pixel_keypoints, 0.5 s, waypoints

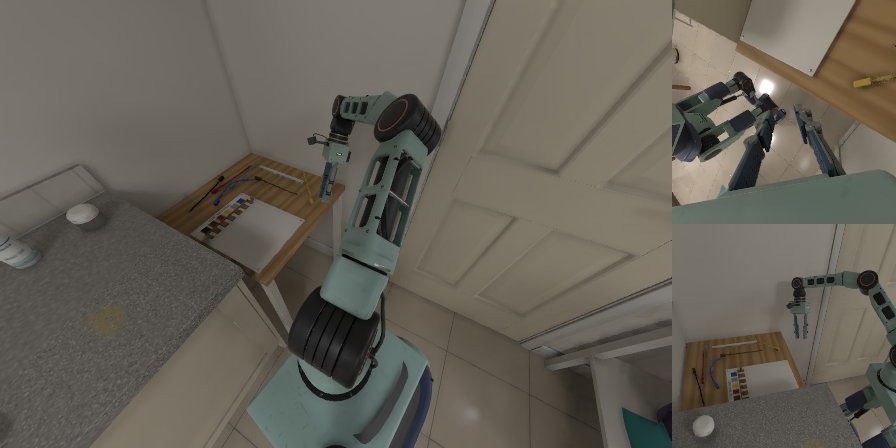R -41 -106 801, -25 88 40, -27 -46 85, 36. Base. Camera 692, 0 -65 -76

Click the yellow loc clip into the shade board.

R485401553489452580477445552
